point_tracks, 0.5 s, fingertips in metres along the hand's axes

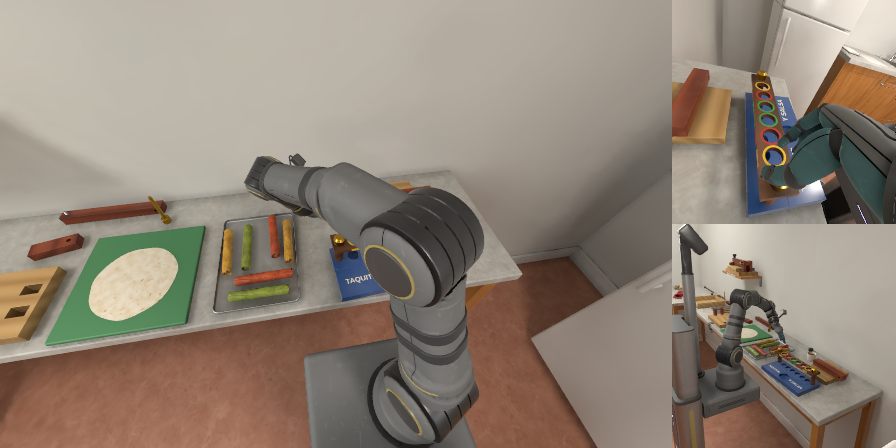R 11 -12 624, 15 27 95, 93 28 -23, 17, tips 13 19 105, 13 59 105, 5 37 62. Base. Head -10 50. Camera 630, 0 -64 -77
0: (331.1, 200.2, 0.510)
1: (332.3, 216.0, 0.628)
2: (346.9, 220.2, 0.620)
3 thumb: (0.013, 0.019, 0.105)
4 index: (0.013, 0.059, 0.105)
5 middle: (0.005, 0.037, 0.062)
base: (0.000, 0.000, 0.000)
head: (-0.173, 0.872)

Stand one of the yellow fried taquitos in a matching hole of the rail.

0: (295.1, 227.9, 0.523)
1: (295.5, 232.3, 0.643)
2: (310.9, 232.8, 0.642)
4 index: (0.012, 0.060, 0.105)
5 middle: (0.006, 0.037, 0.062)
head: (-0.171, 0.872)
